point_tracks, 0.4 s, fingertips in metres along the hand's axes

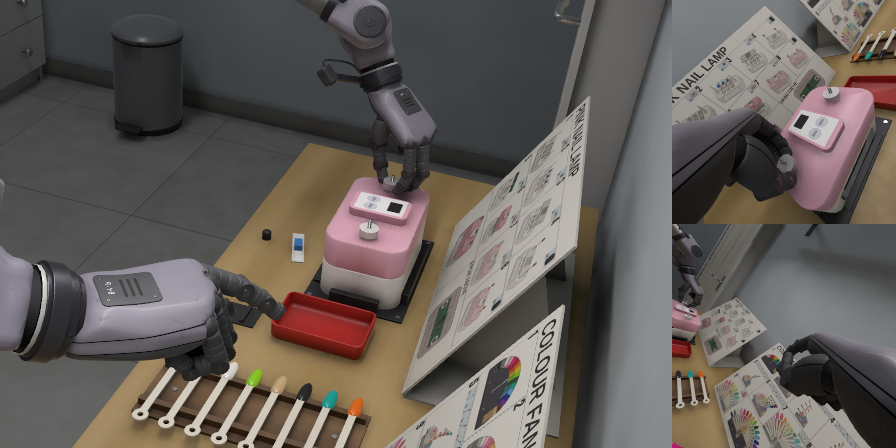R -96 107 693, 35 66 66, 83 -54 11, 0, tips 32 78 95, 26 110 122, 5 41 64, -11 37 59, -27 36 54. L 83 -63 1329, -11 84 53, -72 -44 54, 18, tips 14 -30 124, 22 -64 125, 5 -63 125, -12 -42 56, -27 -39 52. Base. Camera 759, 10 -84 -53
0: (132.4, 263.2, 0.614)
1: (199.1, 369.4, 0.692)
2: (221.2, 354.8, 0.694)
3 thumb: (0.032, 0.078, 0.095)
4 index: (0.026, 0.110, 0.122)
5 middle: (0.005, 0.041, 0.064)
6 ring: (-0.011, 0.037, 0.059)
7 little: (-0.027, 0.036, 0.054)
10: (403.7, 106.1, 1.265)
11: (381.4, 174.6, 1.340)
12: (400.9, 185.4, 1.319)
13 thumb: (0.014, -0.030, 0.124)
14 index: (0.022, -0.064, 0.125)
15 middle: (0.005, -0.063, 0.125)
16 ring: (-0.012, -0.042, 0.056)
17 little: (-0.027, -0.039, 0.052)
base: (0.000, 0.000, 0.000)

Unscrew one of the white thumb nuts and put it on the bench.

0: (132.2, 263.0, 0.614)
1: (198.9, 369.4, 0.692)
2: (221.0, 354.8, 0.694)
3 thumb: (0.032, 0.079, 0.095)
4 index: (0.027, 0.110, 0.122)
6 ring: (-0.011, 0.037, 0.058)
10: (402.5, 106.1, 1.264)
11: (383.2, 178.9, 1.329)
12: (399.1, 181.4, 1.327)
13 thumb: (0.018, -0.055, 0.115)
14 index: (0.021, -0.050, 0.121)
15 middle: (0.005, -0.051, 0.120)
